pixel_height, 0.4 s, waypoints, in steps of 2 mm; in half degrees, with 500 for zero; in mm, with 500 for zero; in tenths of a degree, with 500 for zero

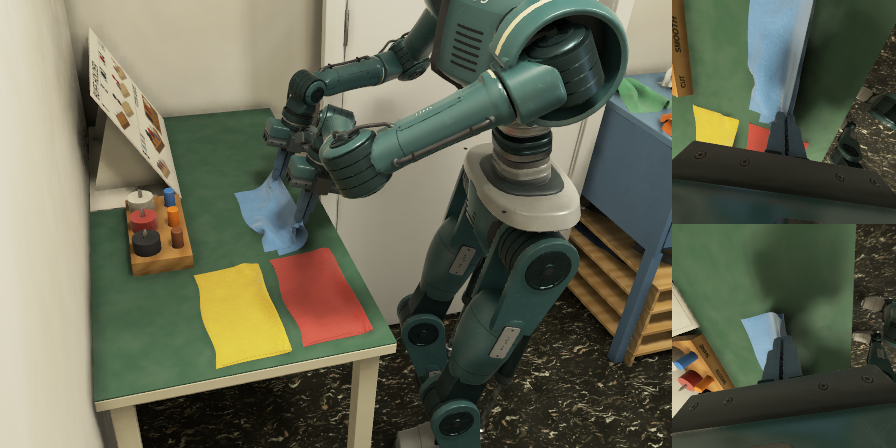R -99 750 1315, -29 95 -9, 91 30 29, 2. L -41 748 1147, -30 95 -8, 91 31 29, 2. Base. Camera 1583, 2 55 83, 100 -4 0

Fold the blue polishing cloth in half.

R288180407500500500499 L312222407499500499498 B500500500
